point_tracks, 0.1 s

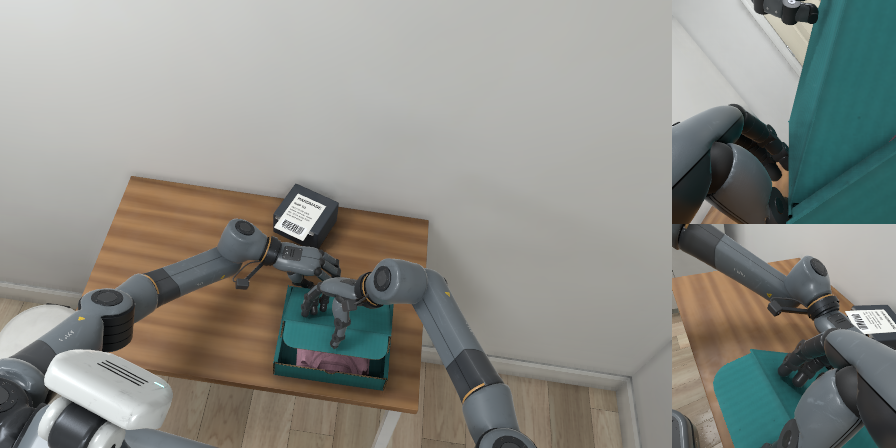R -26 194 1280, -32 81 49, -54 -58 61, 73, tips 17 2 123, 28 91 125, 6 92 125, -17 92 121. L -28 141 1481, 46 59 66, -88 18 45, 25, tips 17 -26 123, 25 -67 125, 6 -68 125, -14 -68 121. Base. Camera 1323, 8 -59 -81
0: (341.7, 276.0, 1.221)
1: (334.6, 340.6, 1.252)
2: (309.1, 308.1, 1.308)
3: (0.017, 0.002, 0.123)
4: (0.028, 0.091, 0.125)
5: (0.006, 0.092, 0.125)
6: (-0.017, 0.092, 0.121)
10: (295.6, 256.5, 1.402)
11: (313.7, 287.8, 1.492)
12: (331.4, 285.0, 1.471)
13: (0.017, -0.026, 0.123)
14: (0.025, -0.067, 0.125)
15: (0.006, -0.068, 0.125)
16: (-0.014, -0.068, 0.121)
base: (0.000, 0.000, 0.000)

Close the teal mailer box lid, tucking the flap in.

0: (341.8, 276.5, 1.221)
1: (334.7, 340.9, 1.253)
2: (309.0, 308.1, 1.309)
4: (0.028, 0.090, 0.125)
5: (0.006, 0.091, 0.124)
6: (-0.016, 0.091, 0.121)
10: (295.5, 256.4, 1.402)
11: (313.6, 287.7, 1.492)
12: (331.4, 284.9, 1.471)
14: (0.025, -0.068, 0.125)
